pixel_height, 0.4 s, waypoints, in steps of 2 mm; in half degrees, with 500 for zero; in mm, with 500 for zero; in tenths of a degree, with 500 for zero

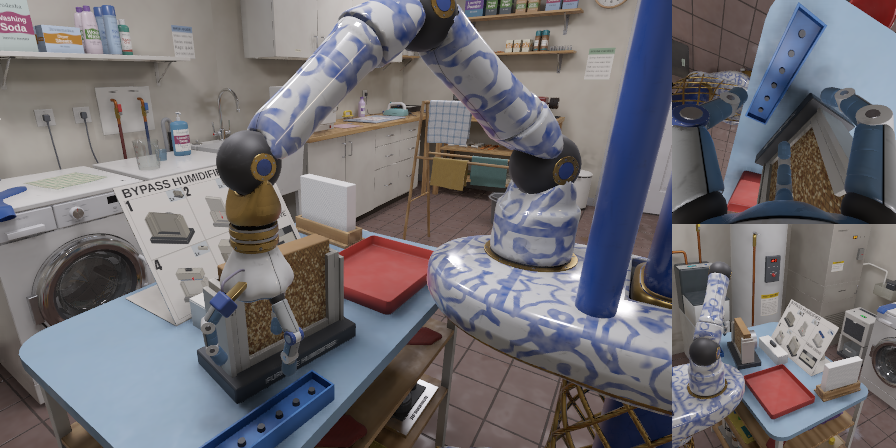R -102 346 467, 0 100 -2, -73 1 68, 91, tips 0 -54 147, 46 27 147, -46 27 146. Base. Camera 1294, 0 34 94, 100 1 0

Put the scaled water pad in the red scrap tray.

R263233538502506499501t500500500i500500500m500500500
